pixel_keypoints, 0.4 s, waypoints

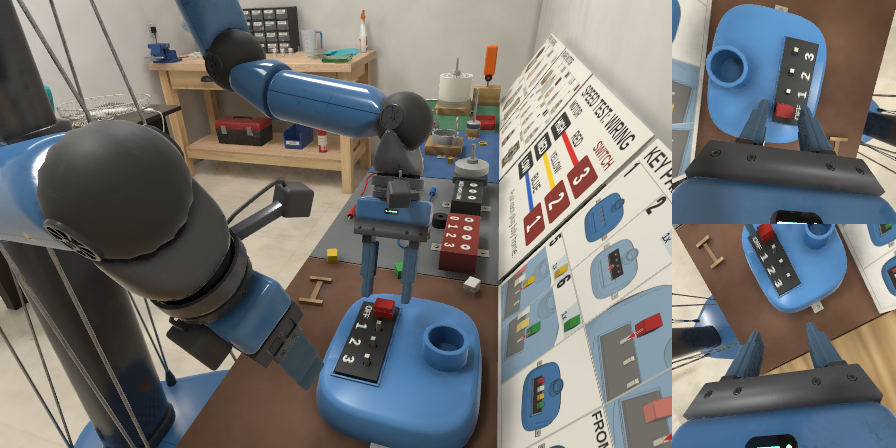R -53 121 391, 29 62 72, 79 27 -55, 61. L 69 89 563, -8 99 11, -95 -11 29, 42. Base. Camera 443, -5 -87 -49

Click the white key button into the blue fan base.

R380593500414665500476719502 L580423533562554514603551546 B500500500
